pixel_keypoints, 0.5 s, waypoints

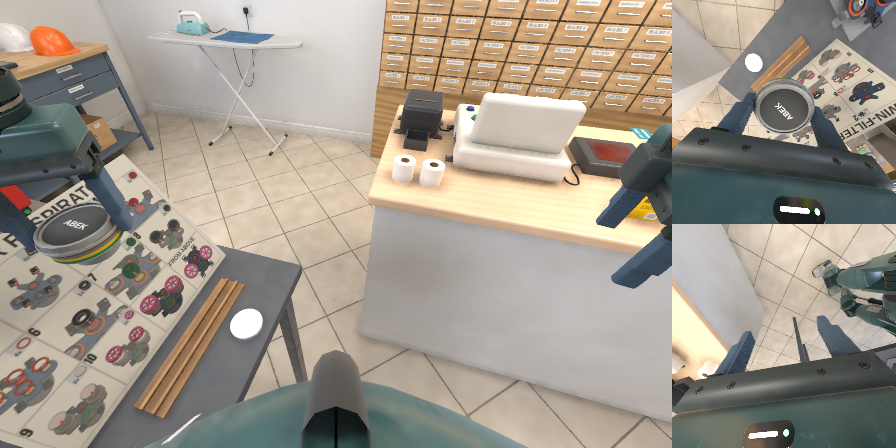R 328 24 338, -1 71 70, -41 64 -65, 88. L -282 3 319, 0 71 70, -95 23 -23, 76. Base. Head 0 45. Camera 570, 0 -71 -70

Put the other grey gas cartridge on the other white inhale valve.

R867392495772486496793582496 L151346493192518497289489494 B458492636
